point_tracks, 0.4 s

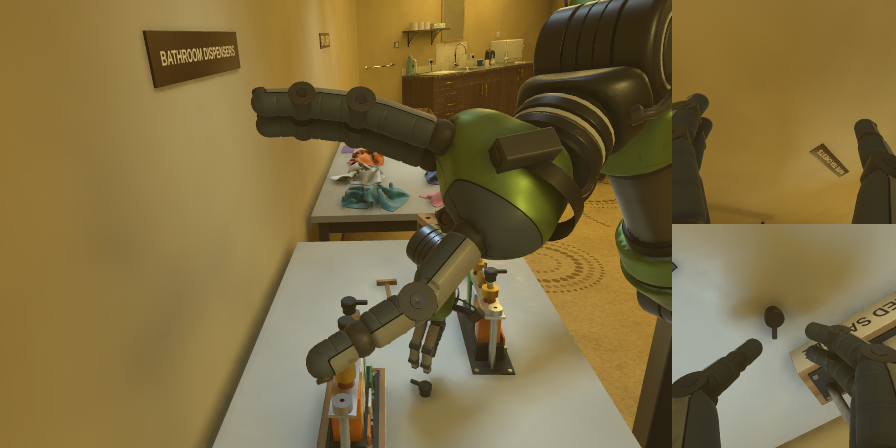R 170 248 873, -12 96 27, -49 17 -85, 39, tips 0 -29 145, 12 27 147, -12 27 147. L -18 -1 258, -97 21 -12, 24 91 -35, 126, tips 0 75 145, 12 -74 147, -12 -74 147. Base. Camera 653, -7 -93 -37
0: (437.3, 296.9, 0.841)
1: (430.7, 349.1, 0.898)
2: (420.4, 362.1, 0.848)
3: (0.000, -0.029, 0.145)
4: (0.012, 0.027, 0.147)
5: (-0.012, 0.027, 0.147)
10: (504.3, 178.7, 0.272)
11: (334.4, 353.4, 0.233)
12: (278.0, 112.4, 0.284)
13: (0.000, 0.075, 0.145)
14: (0.012, -0.074, 0.147)
15: (-0.012, -0.074, 0.147)
base: (0.000, 0.000, 0.000)

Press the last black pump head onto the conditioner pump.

0: (425.7, 314.5, 0.839)
1: (429.0, 359.0, 0.909)
2: (421.3, 378.5, 0.859)
3: (0.000, -0.028, 0.146)
4: (0.012, 0.028, 0.147)
10: (503.7, 179.8, 0.272)
11: (333.4, 355.0, 0.232)
12: (277.0, 113.6, 0.283)
